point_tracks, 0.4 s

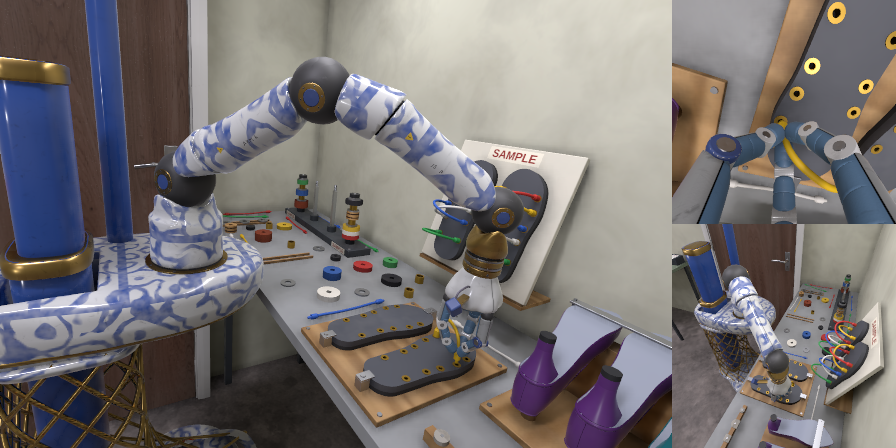R 218 215 659, -12 93 33, -33 -35 87, 3, tips 0 -8 147, 8 5 148, -9 6 148. Base. Camera 451, 9 -95 -29
0: (475.2, 285.0, 0.618)
1: (462.6, 348.9, 0.648)
2: (454.5, 340.5, 0.669)
3: (0.000, -0.008, 0.147)
4: (0.008, 0.005, 0.148)
5: (-0.009, 0.006, 0.148)
base: (0.000, 0.000, 0.000)

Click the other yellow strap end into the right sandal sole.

0: (473.9, 289.5, 0.624)
1: (461.4, 352.3, 0.655)
2: (454.4, 345.1, 0.672)
3: (0.000, -0.001, 0.144)
4: (-0.003, -0.002, 0.142)
5: (0.002, -0.001, 0.142)
